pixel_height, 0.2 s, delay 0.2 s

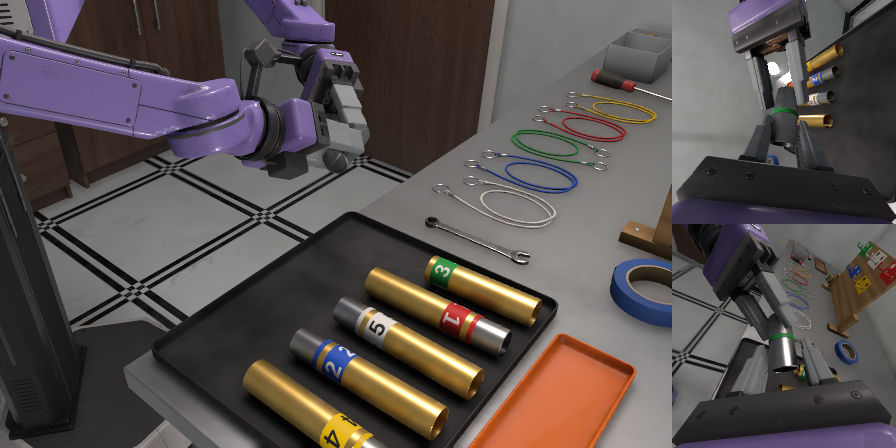R -1 357 695, 63 48 61, 76 -55 -35, 47. L 15 359 742, 28 30 -91, -33 92 20, 35. Camera 553, 0 56 83, 100 0 0

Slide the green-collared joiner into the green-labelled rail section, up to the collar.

R326146204500501500500 L347133193500500500490
